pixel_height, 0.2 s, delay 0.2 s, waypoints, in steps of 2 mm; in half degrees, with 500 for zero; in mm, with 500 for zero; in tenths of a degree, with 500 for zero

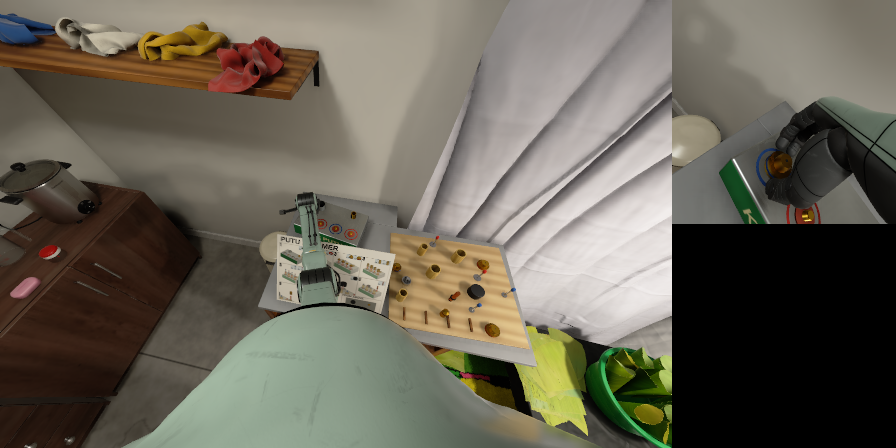R -124 850 680, 1 100 1, -10 -1 99, 45, tips 19 24 149, 31 88 150, 8 88 150, -13 49 79. Base. Camera 1727, 2 80 60, 100 -2 0

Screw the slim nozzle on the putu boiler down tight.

R305215439499452501501t500500500i500500500m501499500r500500500 B500500500
